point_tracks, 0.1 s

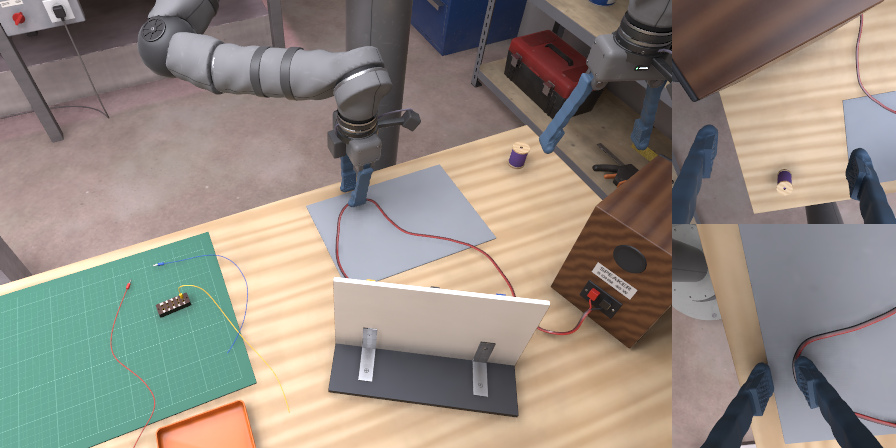R 32 -60 946, -1 60 80, 38 74 -56, 22. L 384 -125 766, 2 64 77, -100 4 -1, 124. Camera 710, -2 -64 -77
0: (354.7, 143.1, 0.851)
1: (347.9, 182.5, 0.958)
2: (357.0, 198.8, 0.935)
10: (626.7, 69.4, 0.674)
11: (544.7, 141.1, 0.765)
12: (640.7, 137.5, 0.767)

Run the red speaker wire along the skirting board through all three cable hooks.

0: (361.4, 132.8, 0.871)
1: (354.1, 172.4, 0.978)
2: (363.1, 187.9, 0.955)
10: (626.8, 69.4, 0.674)
11: (544.8, 141.1, 0.765)
12: (640.8, 137.5, 0.767)
